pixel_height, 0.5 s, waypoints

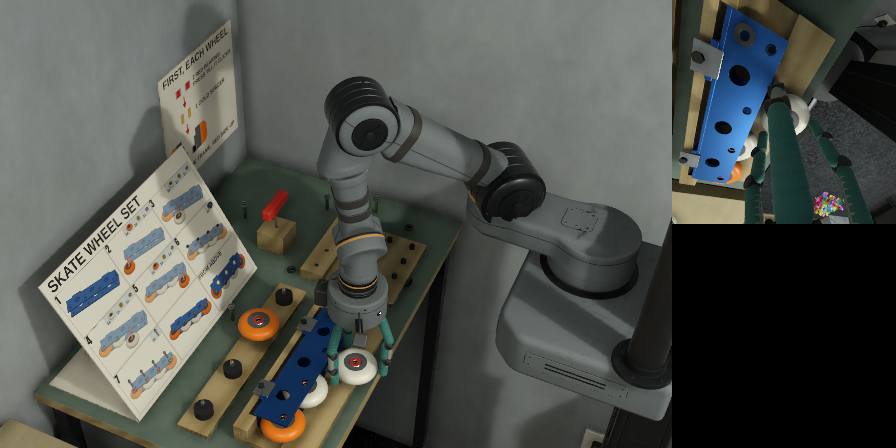R 49 1269 1076, 0 100 0, 72 0 70, 87. Base. Camera 1304, 1 66 75, 100 -1 0

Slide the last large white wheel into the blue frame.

R365357058500505500469
